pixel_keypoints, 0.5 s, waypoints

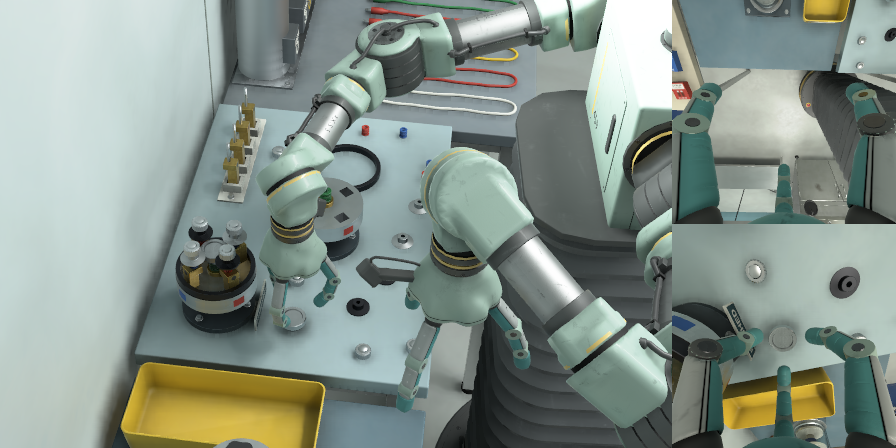R -61 114 1616, -1 71 70, 61 56 -56, 55, tips 0 -35 146, 31 18 146, -31 18 147. L 122 140 1200, -1 71 70, -40 -64 65, 142, tips 0 82 147, 71 -41 147, -71 -41 147. Base. Camera 1266, 2 -71 -70

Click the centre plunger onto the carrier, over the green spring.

R456540505442599506473648504t500500500i500500500m501500500 L619575501576611500645768500 B500500500
